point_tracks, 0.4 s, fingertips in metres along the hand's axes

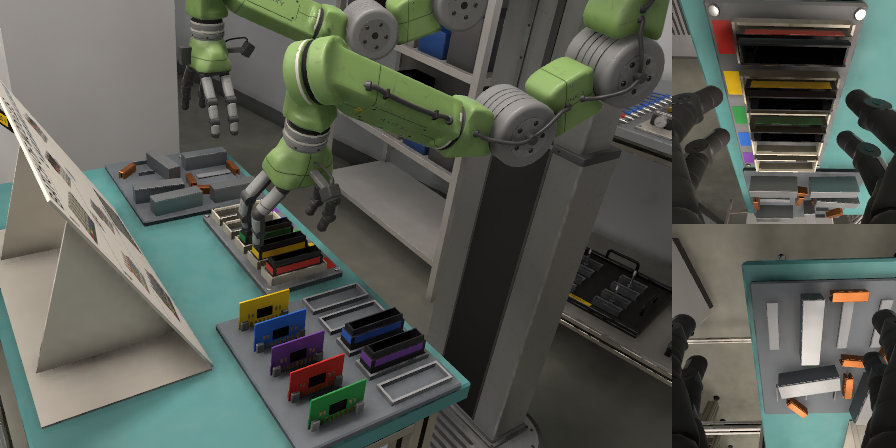R -244 -208 1182, -9 86 51, 54 47 -70, 126, tips 18 -74 147, 18 74 147, -18 74 147, -18 -74 147. L -74 -2 914, -22 73 65, -84 20 -51, 91, tips 18 53 147, 18 -53 147, -18 -53 146, -18 53 147. Base. Camera 542, 10 -86 -51
0: (206.8, 51.9, 1.121)
1: (193.1, 101.7, 1.233)
2: (223.4, 128.4, 1.131)
3 thumb: (0.018, -0.074, 0.147)
4 index: (0.018, 0.074, 0.147)
5 middle: (-0.018, 0.074, 0.147)
6 ring: (-0.018, -0.074, 0.147)
10: (299.5, 157.3, 0.836)
11: (251.0, 229.8, 0.886)
12: (317.0, 214.5, 0.942)
13 thumb: (0.018, 0.053, 0.147)
14 index: (0.018, -0.053, 0.147)
15 middle: (-0.018, -0.053, 0.146)
16 ring: (-0.018, 0.053, 0.147)
base: (0.000, 0.000, 0.000)

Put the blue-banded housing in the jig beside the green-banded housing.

0: (207.0, 51.8, 1.120)
1: (193.2, 101.6, 1.232)
2: (223.6, 128.4, 1.130)
10: (354.2, 196.4, 0.756)
11: (297.5, 272.7, 0.808)
12: (366.7, 253.3, 0.863)
13 thumb: (0.018, 0.054, 0.147)
